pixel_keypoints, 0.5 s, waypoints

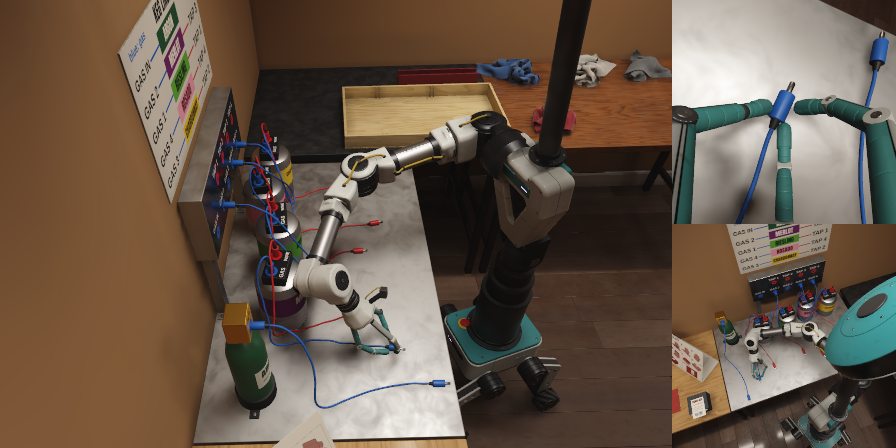R 143 327 1321, 54 66 52, -19 70 -69, 21, tips 0 -20 199, 15 9 199, -11 7 198. Base. Camera 1181, -2 -71 -70

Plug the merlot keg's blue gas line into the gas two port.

R529648503553678501551694505t500502499i492495499m502499499 B500500500
